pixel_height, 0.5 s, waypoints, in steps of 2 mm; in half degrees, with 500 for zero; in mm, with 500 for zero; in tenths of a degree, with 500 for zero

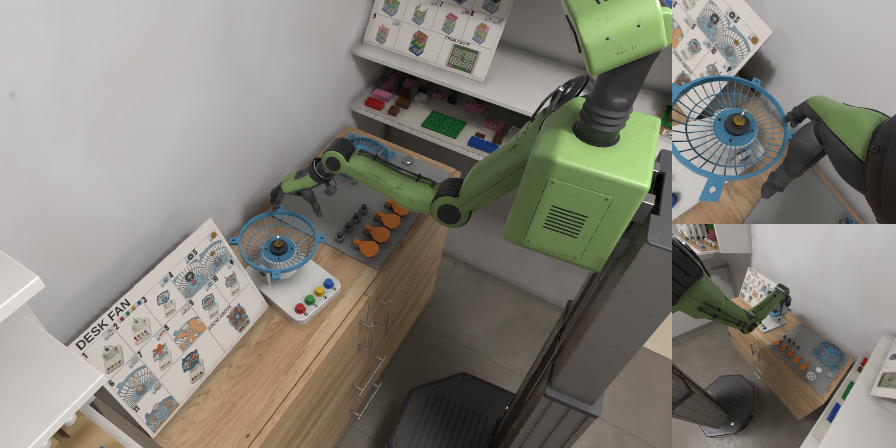R -94 1043 989, -1 100 2, -98 -1 20, 96, tips 15 -12 123, 24 106 124, 6 107 126, -10 40 66. Base. Camera 2041, 1 74 67, 100 -1 0

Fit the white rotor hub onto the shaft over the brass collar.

R307204501498508498477t500516501i500483501m500487500r500500500 B500500500
